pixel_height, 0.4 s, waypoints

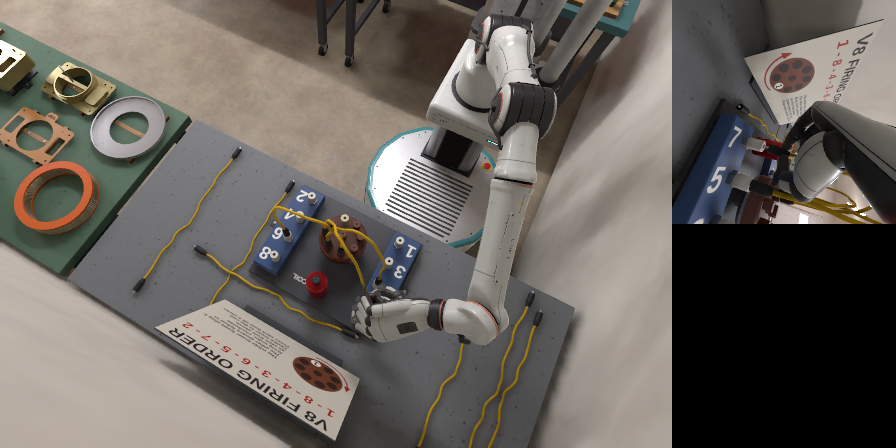R 62 1001 204, -48 59 65, -81 0 -59, 0, tips 24 51 154, 26 80 157, 9 64 89, -15 61 79, -31 60 72. Base. Camera 1129, -1 93 37, 100 1 0

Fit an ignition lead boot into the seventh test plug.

R358294121500500502500t502514494i503485492m500500500r500500500l501499500 B500500500
